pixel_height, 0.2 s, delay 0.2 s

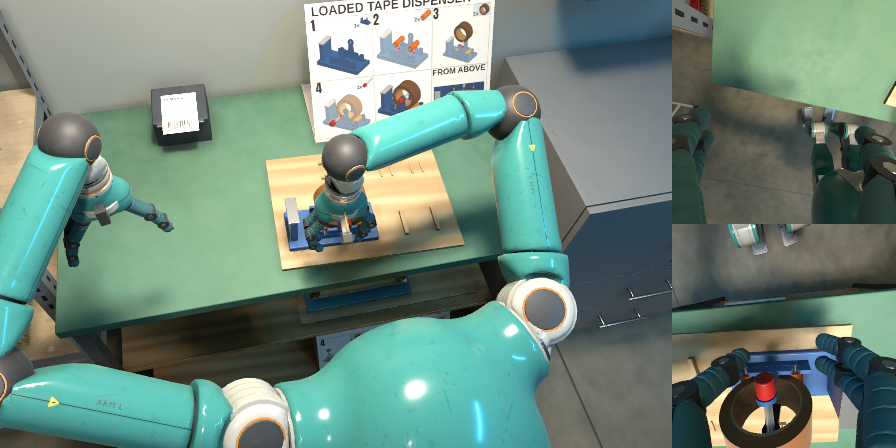R 45 929 573, 0 100 0, -98 0 -18, 60, tips 0 -40 146, 12 37 147, -12 37 147. L -307 809 488, 0 100 0, 92 0 38, 126, tips 0 75 145, 12 -74 147, -12 -74 147. Base. Camera 1038, 4 84 54, 100 -4 0

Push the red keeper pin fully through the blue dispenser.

R350234160500500500510t500496500i500506500m500506500 L118238229 B500500500
